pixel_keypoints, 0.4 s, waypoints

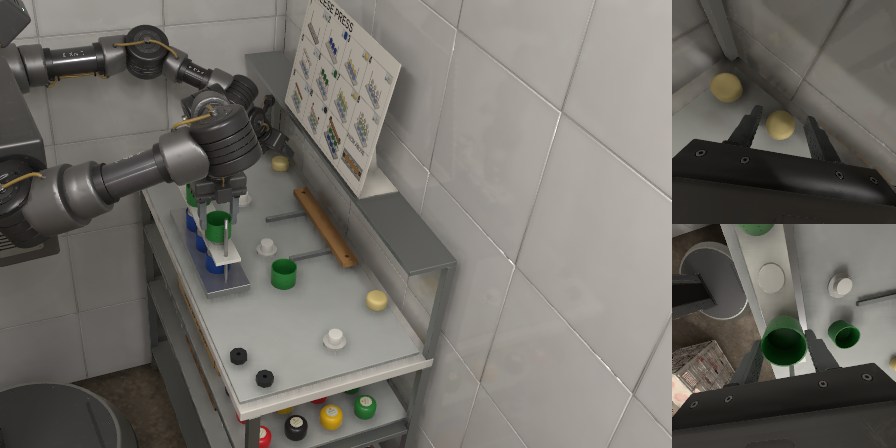R -256 -8 1726, -9 79 60, 91 -18 38, 56. L -151 -203 2139, 33 27 90, 81 41 -42, 59. Base. Camera 1219, 9 -79 -60

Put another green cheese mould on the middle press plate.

R382431503367503504398495503 L425362500 B500500500
